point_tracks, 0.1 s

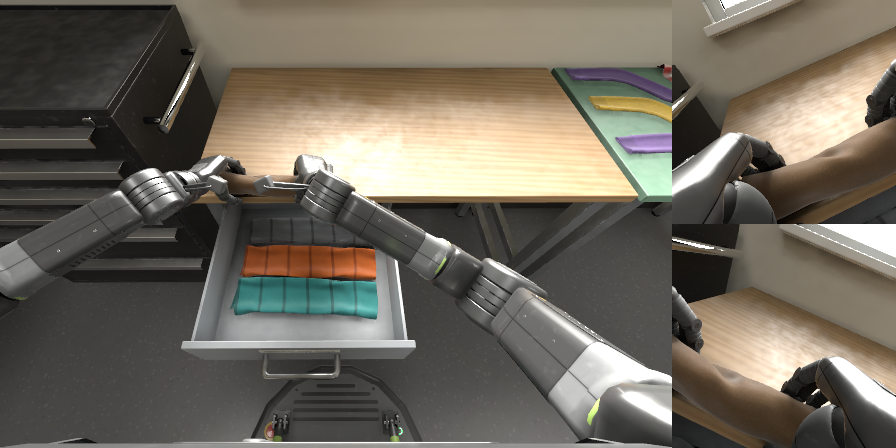R -86 -84 685, -30 31 90, 0 -95 33, 40, tips 15 19 124, 21 74 125, 4 75 125, -12 74 122, -28 75 109. L -223 -82 686, 31 32 90, 0 94 -33, 48, tips 15 -16 124, 21 -79 125, 4 -79 125, -12 -77 122, -28 -79 110. Base. Head 0 52. Camera 1322, 0 -55 -84
0: (309.5, 160.5, 0.577)
1: (297.2, 198.6, 0.675)
2: (298.3, 174.9, 0.695)
3: (0.015, 0.019, 0.124)
4: (0.021, 0.074, 0.125)
5: (0.004, 0.075, 0.125)
6: (-0.012, 0.074, 0.122)
7: (-0.028, 0.075, 0.109)
10: (201.3, 161.0, 0.578)
11: (236.7, 200.7, 0.674)
12: (239.8, 174.1, 0.697)
13: (0.015, -0.016, 0.124)
14: (0.021, -0.079, 0.125)
15: (0.004, -0.079, 0.125)
16: (-0.012, -0.077, 0.122)
17: (-0.028, -0.079, 0.110)
base: (0.000, 0.000, 0.000)
head: (0.000, 0.907)

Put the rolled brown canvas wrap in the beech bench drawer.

0: (309.4, 168.1, 0.574)
1: (297.5, 199.7, 0.680)
2: (298.3, 177.0, 0.692)
3: (0.015, 0.024, 0.124)
4: (0.021, 0.072, 0.125)
5: (0.004, 0.074, 0.125)
6: (-0.012, 0.069, 0.122)
7: (-0.028, 0.072, 0.109)
10: (200.3, 167.1, 0.576)
11: (236.9, 201.1, 0.679)
12: (239.0, 176.0, 0.694)
13: (0.015, -0.018, 0.124)
14: (0.021, -0.076, 0.125)
15: (0.004, -0.075, 0.125)
16: (-0.012, -0.076, 0.122)
17: (-0.028, -0.078, 0.110)
head: (-0.002, 0.906)
